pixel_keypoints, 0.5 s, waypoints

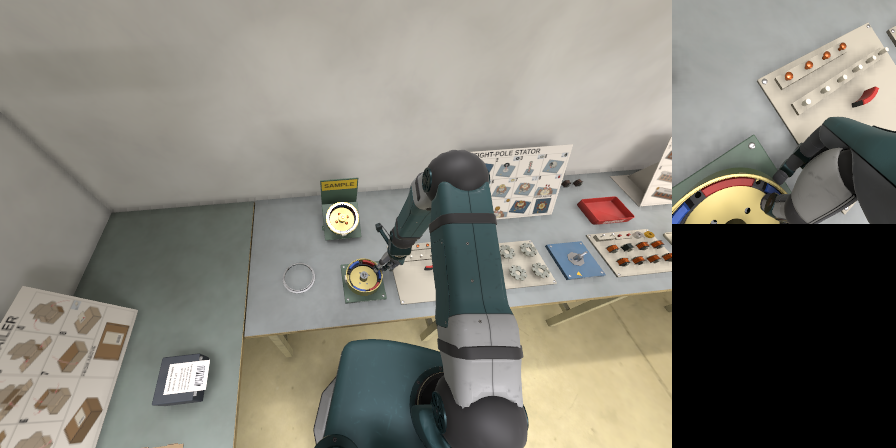R 160 166 982, -56 63 53, 75 12 65, 6, tips 16 31 124, 16 60 126, 7 45 63. Base. Head 14 55. Camera 1758, 0 -57 -82

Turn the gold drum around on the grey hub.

R558524524538561513540560508t500506498i501492497m500500500 B500500500
